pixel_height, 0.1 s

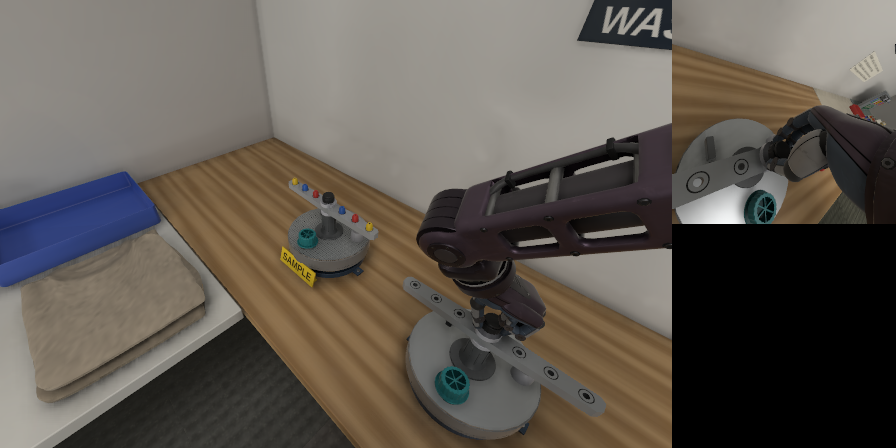R 218 371 237, 0 100 -1, 100 0 -8, 19, tips 14 21 105, 22 53 106, 5 53 105, -8 36 47, -18 35 43. Base. Camera 539, 0 63 78, 100 0 0

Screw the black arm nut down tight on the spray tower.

R491322168500500500503t500497500i501503500m500503500r500499501l500500500 B500500500
